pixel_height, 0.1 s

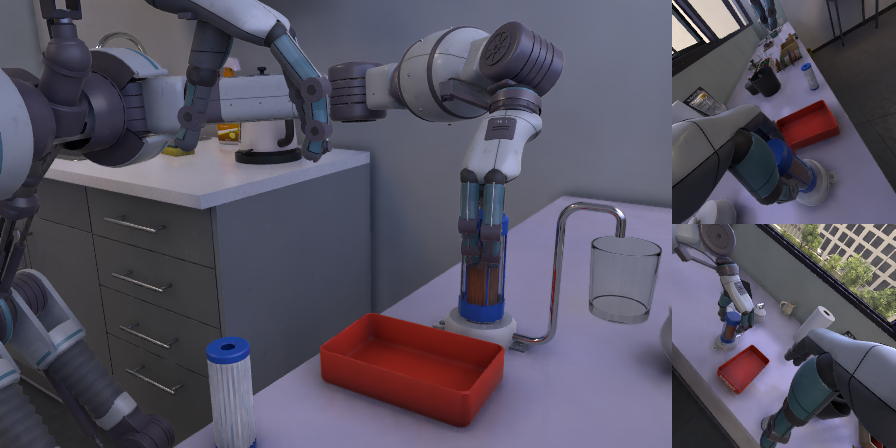R -87 77 580, 0 100 0, 94 0 -34, 119, tips 21 -14 152, 30 130 154, 6 130 155. L 182 238 709, 0 100 -1, 37 1 93, 50, tips 21 -19 153, 30 -90 155, 6 -89 154. Camera 367, -1 28 96, 100 2 0

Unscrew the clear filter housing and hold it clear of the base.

R249135291 L483244129500475500499t500500500i500498500m500504500
